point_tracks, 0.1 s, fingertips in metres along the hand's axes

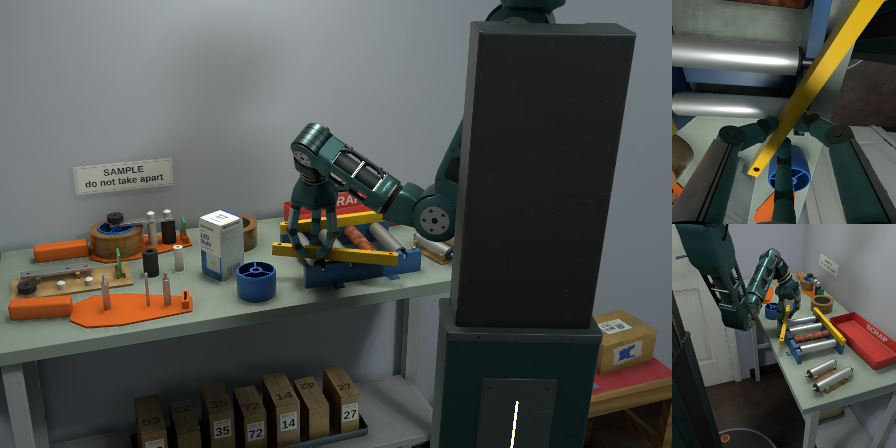R -47 47 1598, -5 94 34, -10 34 -94, 19, tips 0 -16 155, 17 10 155, -17 10 155. Base. Camera 743, 1 -92 -39
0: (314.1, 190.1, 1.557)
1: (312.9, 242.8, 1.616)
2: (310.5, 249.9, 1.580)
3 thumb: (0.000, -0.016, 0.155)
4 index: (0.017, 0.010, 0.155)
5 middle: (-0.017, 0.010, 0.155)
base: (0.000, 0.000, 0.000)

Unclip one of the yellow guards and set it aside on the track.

0: (314.1, 190.2, 1.557)
1: (312.5, 244.1, 1.610)
2: (310.9, 248.7, 1.586)
3 thumb: (0.000, -0.014, 0.154)
4 index: (0.013, 0.008, 0.154)
5 middle: (-0.013, 0.008, 0.154)
base: (0.000, 0.000, 0.001)
